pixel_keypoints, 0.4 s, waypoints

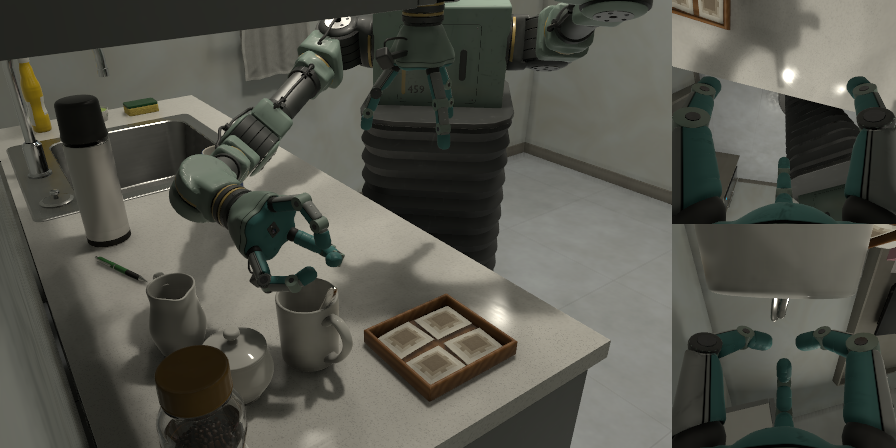R -11 44 665, 74 39 -54, 61 -72 32, 29, tips 0 -23 133, 19 12 133, -20 11 133. L 129 -156 882, 3 88 47, -98 -7 20, 142, tips 0 82 147, 71 -41 147, -71 -41 147. Camera 505, -3 -88 -47

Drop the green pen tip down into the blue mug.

R393437503442536527470483508t500500500i500500500m499500500 L584230500530347500634352500
